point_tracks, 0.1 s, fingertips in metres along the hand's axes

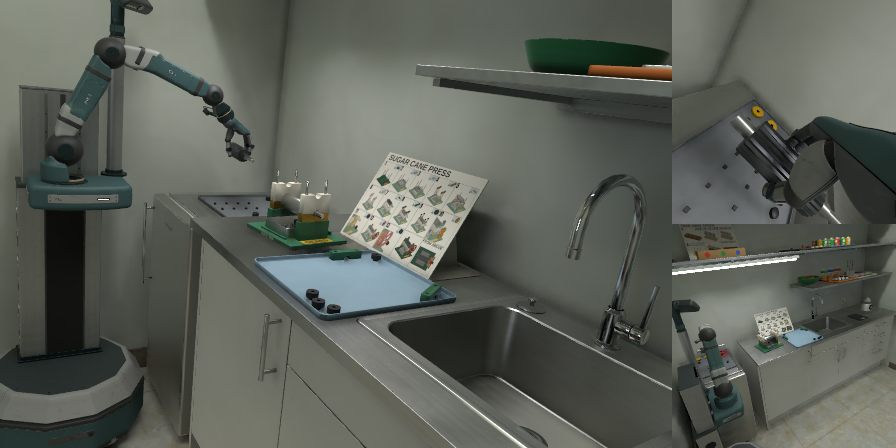R -371 -265 2089, -10 97 22, 84 -3 54, 40, tips 15 19 124, 21 73 126, 4 74 126. Base. Camera 1371, 12 -96 -25
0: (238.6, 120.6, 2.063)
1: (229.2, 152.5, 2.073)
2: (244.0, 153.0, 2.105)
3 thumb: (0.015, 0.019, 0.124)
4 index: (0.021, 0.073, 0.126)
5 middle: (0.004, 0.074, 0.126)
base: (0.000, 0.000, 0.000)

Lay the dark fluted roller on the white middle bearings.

0: (241.9, 108.1, 2.056)
1: (234.5, 140.3, 2.070)
2: (245.5, 140.8, 2.094)
3 thumb: (0.016, 0.048, 0.116)
4 index: (0.021, 0.053, 0.121)
5 middle: (0.004, 0.063, 0.123)
